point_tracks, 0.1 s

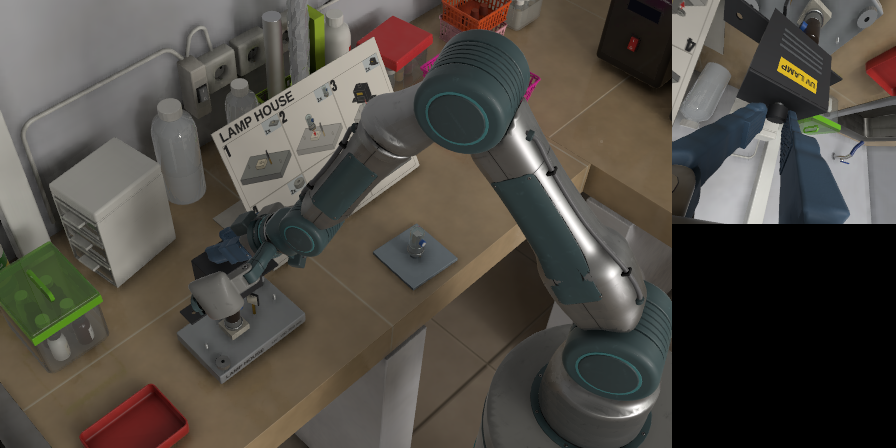R -196 47 1430, -65 20 73, -46 67 -59, 23. Camera 1328, 0 -66 -75
0: (259.3, 237.9, 1.342)
1: (223.6, 242.4, 1.442)
2: (209.7, 260.1, 1.417)

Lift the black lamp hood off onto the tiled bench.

0: (232.6, 215.0, 1.361)
1: (196.3, 224.2, 1.456)
2: (189.2, 232.3, 1.444)
